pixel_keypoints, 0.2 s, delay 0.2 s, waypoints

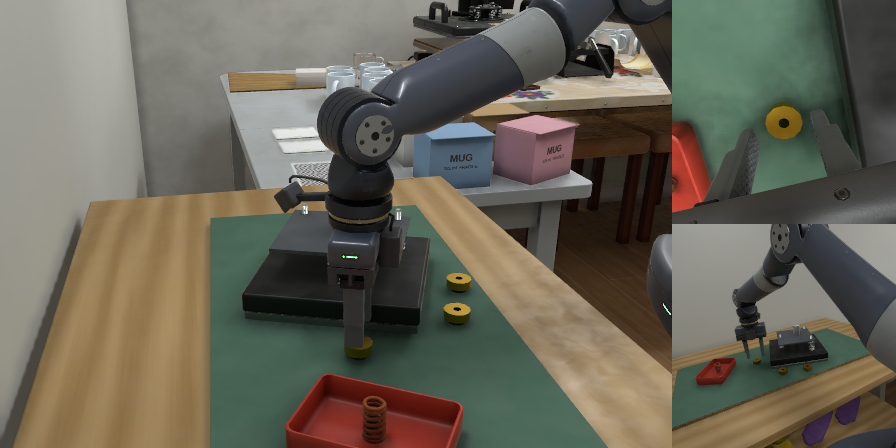R 25 110 781, 1 93 38, 18 -37 91, 46. Base. Camera 444, 0 -93 -37

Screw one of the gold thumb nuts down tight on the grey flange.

R522529511 B500500500
